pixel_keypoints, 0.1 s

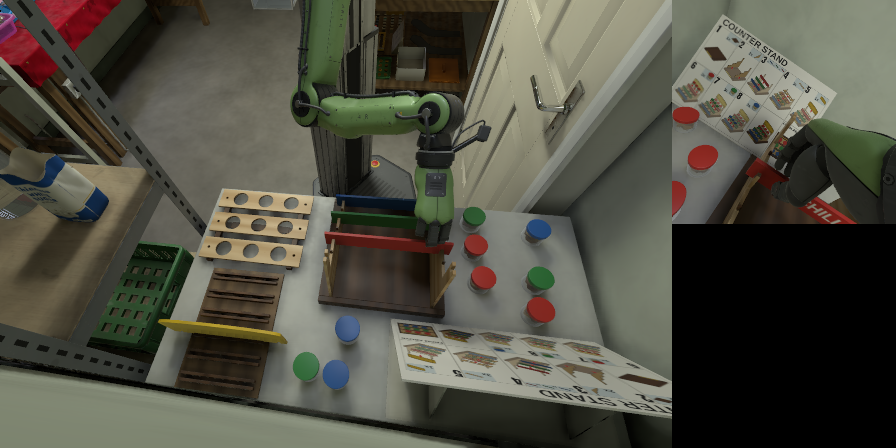R 192 16 640, 9 59 80, -12 81 -58, 15, tips 15 32 124, 24 62 126, 6 62 126, -10 40 66. Base. Camera 741, -6 -52 -85

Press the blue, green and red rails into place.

R605454516595505511596523517t500500500i500500500m500500500r500500500 B500500500
